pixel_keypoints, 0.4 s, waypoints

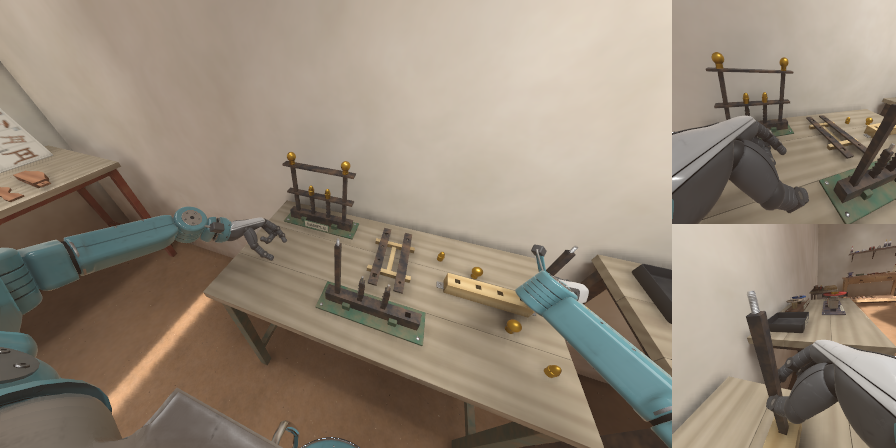R 557 157 598, 25 5 97, 94 24 -26, 2, tips 17 31 124, 27 53 125, 6 44 68. L -171 67 645, 66 69 29, -35 62 -70, 36, tips 15 -11 124, 15 -82 125, 6 -43 75. Base. Head 21 42. Camera 657, 0 -75 -67

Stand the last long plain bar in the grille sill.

R749594469707576473714579477t503520493i493481491m500500496 L408490499436542504444524495t500500500i500500500m500500500 B500500500
